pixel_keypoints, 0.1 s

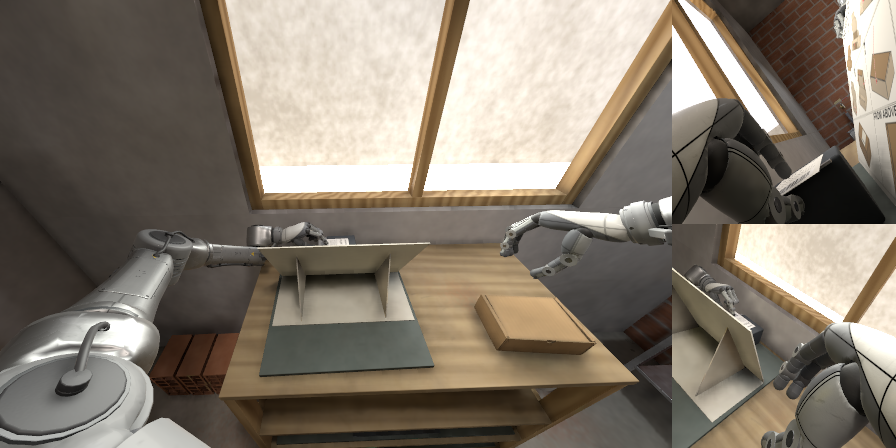R 373 74 448, -29 78 56, -40 -63 67, 42, tips 14 22 134, 25 80 135, 7 80 135, -11 81 132. L -53 79 829, 79 48 39, -61 67 42, 10, tips 16 -32 134, 17 -69 135, 7 -47 81, -11 -44 72. Base. Head 22 35. Camera 1410, 0 -82 -57

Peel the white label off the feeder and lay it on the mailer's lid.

R737481500698569505671539496t500500500i500500500m500500500r500500500 L457508500484533497486527503t501494500i500504500m500500499r500500500 B500500500
